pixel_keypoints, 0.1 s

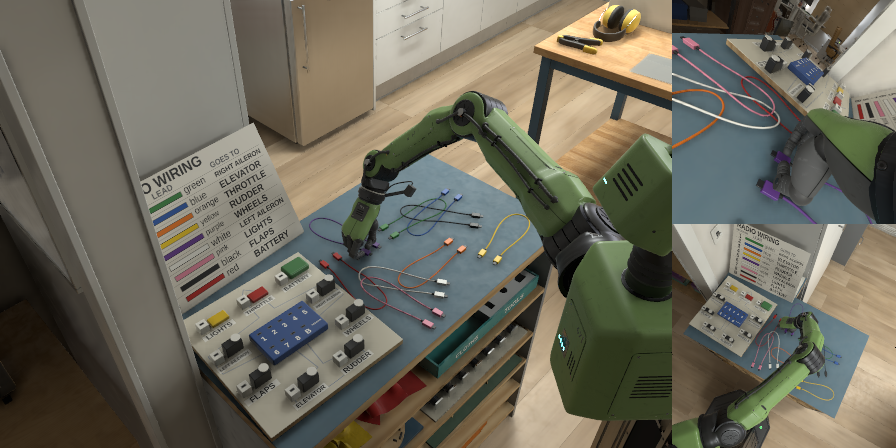R 67 71 1526, 7 72 69, -62 57 -54, 2, tips 18 34 105, 19 59 107, 6 43 71, -10 40 63. Base. Camera 1941, -4 -75 -66

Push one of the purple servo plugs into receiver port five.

R523480496528533492525538495t500504499i500496498m500500498r500500498 B500500500
